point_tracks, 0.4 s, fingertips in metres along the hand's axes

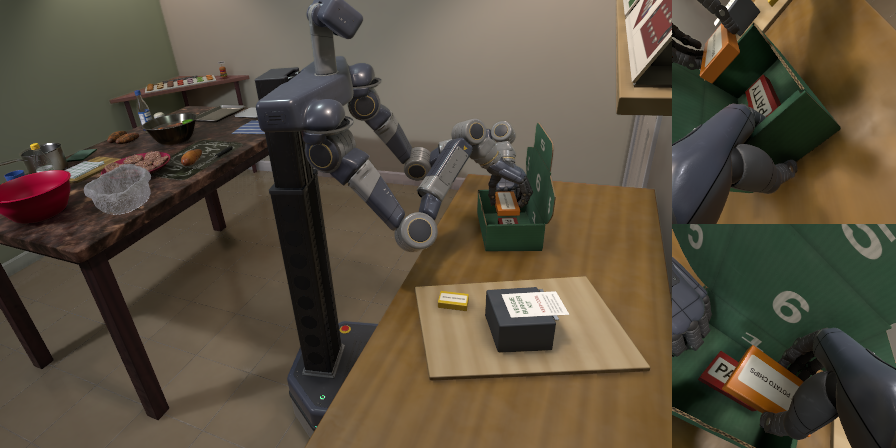R 480 -66 1313, 11 87 48, 98 -3 -17, 52, tips 16 8 124, 21 76 125, 4 75 125, -13 75 122, -27 71 109. L 527 -51 1497, 16 89 44, 21 -46 86, 6, tips 16 -41 124, 21 -62 125, 4 -61 125, -13 -62 121, -28 -63 109. Base. Camera 752, -11 -87 -48
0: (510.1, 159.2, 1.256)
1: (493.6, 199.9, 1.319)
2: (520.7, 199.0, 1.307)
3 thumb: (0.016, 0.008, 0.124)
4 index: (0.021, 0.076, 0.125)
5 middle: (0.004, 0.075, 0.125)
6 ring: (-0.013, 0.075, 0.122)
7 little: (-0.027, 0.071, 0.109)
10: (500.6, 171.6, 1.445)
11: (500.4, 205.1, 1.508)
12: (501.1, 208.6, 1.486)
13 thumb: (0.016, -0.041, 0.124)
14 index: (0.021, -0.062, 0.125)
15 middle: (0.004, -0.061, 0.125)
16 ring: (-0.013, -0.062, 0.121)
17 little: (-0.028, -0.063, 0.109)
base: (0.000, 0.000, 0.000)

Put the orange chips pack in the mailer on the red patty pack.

0: (509.0, 154.8, 1.283)
1: (495.6, 194.8, 1.345)
2: (516.6, 194.2, 1.334)
3 thumb: (0.015, 0.023, 0.124)
4 index: (0.021, 0.068, 0.124)
5 middle: (0.004, 0.070, 0.124)
6 ring: (-0.013, 0.073, 0.121)
10: (500.6, 173.2, 1.448)
11: (500.2, 206.9, 1.510)
12: (500.8, 209.6, 1.493)
13 thumb: (0.017, -0.045, 0.123)
14 index: (0.021, -0.060, 0.125)
15 middle: (0.004, -0.060, 0.125)
16 ring: (-0.012, -0.061, 0.121)
